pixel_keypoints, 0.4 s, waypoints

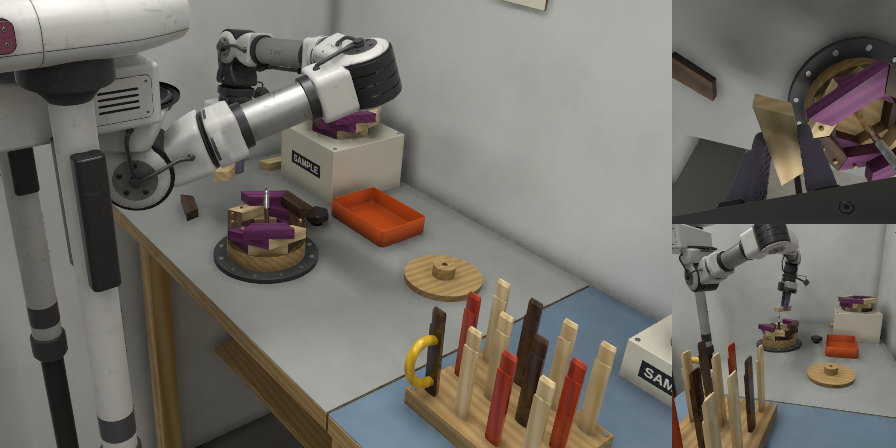R -203 -113 1430, -11 95 29, 95 19 -27, 25. Base. Camera 1587, 5 -88 -47

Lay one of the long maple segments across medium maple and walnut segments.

R402350468392443466401446470
